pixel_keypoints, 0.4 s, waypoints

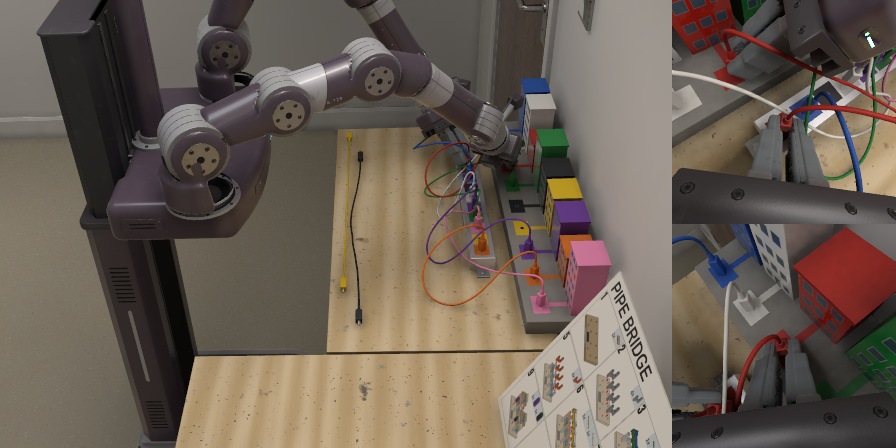R 357 -136 1788, 37 24 90, 85 29 -43, 11. L 270 -141 1804, 49 87 7, -72 45 -53, 11. Base. Camera 1049, -5 -79 -61

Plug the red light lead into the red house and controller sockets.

R656380504663406502671410505 L599331502623408504628402501 B500500500
